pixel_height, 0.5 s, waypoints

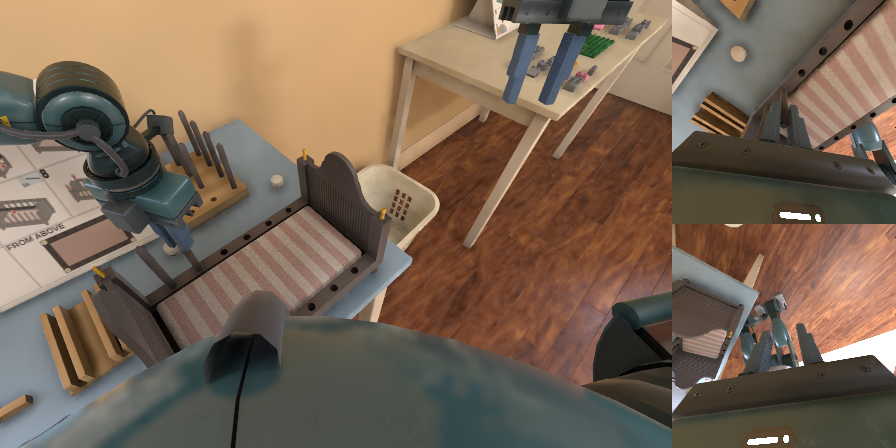R 240 203 365, -1 97 -25, 100 0 -4, 35. L -225 364 256, 0 100 1, 96 0 -29, 11. Base. Head -12 52. Camera 503, 0 79 61, 100 0 0

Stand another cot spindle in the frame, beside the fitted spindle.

R529092299500500501500 L178239137500500500513 B500500500
